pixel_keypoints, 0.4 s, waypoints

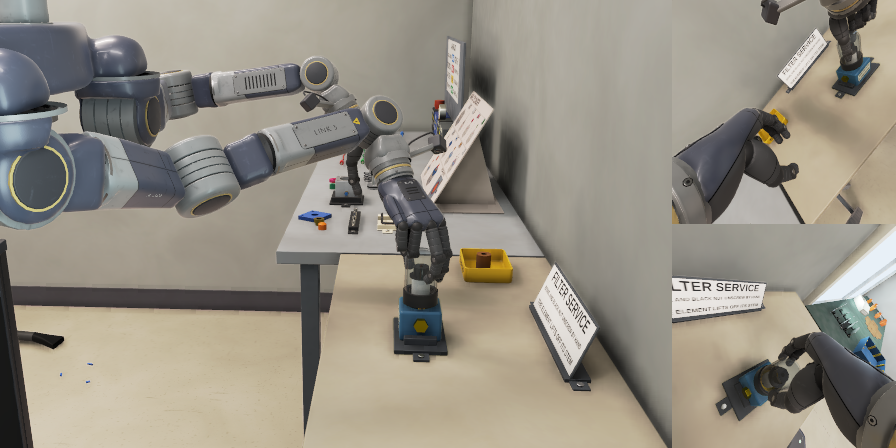R 131 67 1082, 1 96 29, 47 25 -84, 49, tips 16 14 124, 24 78 125, 6 78 125, -10 42 56, -22 42 51. L 67 -65 1335, 0 96 28, -91 -11 39, 40, tips 15 -19 124, 24 -75 125, 6 -74 125, -10 -41 65, -22 -39 59. Base. Camera 491, -1 -96 -28

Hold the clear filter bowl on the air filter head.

R585450500559559486607568514t499497500i500504500m500504500r500498506l500498505 L535353500518444501551450499t500500500i500500500m500500500r500500500l500500500 B500500500
